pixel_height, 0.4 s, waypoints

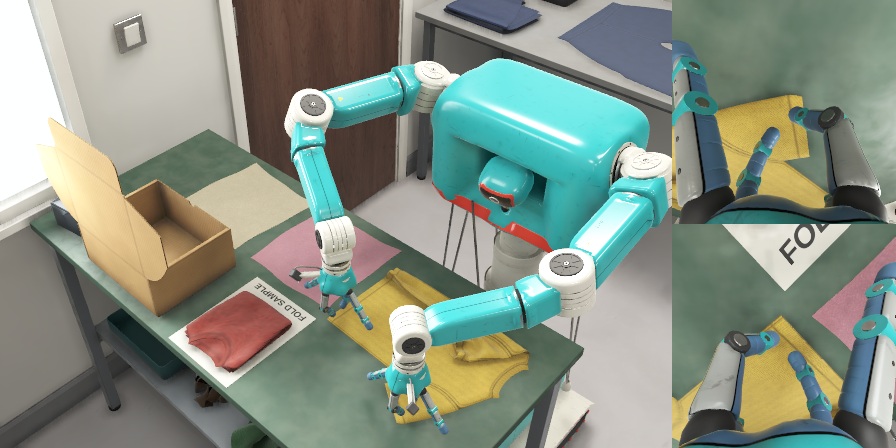R -31 1223 1162, 0 100 0, 69 0 73, 17, tips 0 -15 123, 93 0 111, 0 15 123, -93 0 111. L 103 1223 900, 0 100 0, -70 0 -72, 17, tips 0 16 123, 91 0 113, 0 -15 123, -93 0 112. Base. Camera 1257, -2 64 76, 100 3 0

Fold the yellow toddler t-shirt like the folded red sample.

R337308030500500500499t500500500i502500498m500500500r498500498 L406405031500500500501t500500500i503500497m500500500r497500497 B500500500
